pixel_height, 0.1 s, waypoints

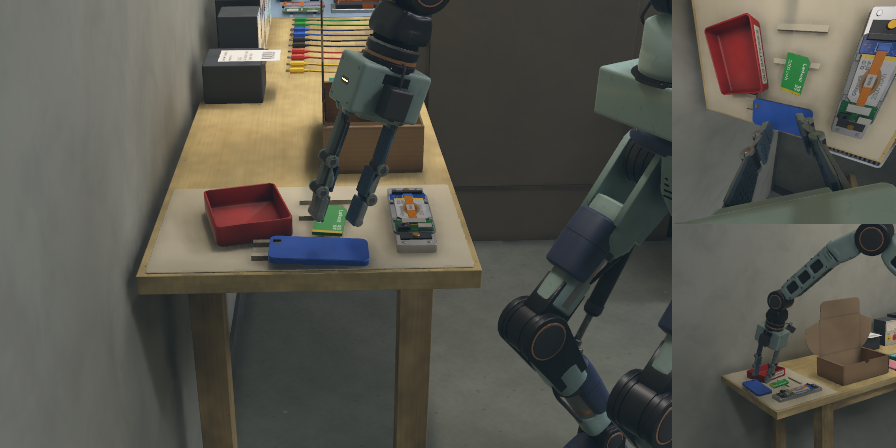R 0 458 982, -32 94 -11, 85 33 40, 42. Camera 524, 0 44 90, 100 1 0

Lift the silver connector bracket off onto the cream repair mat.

R343201067490522495500
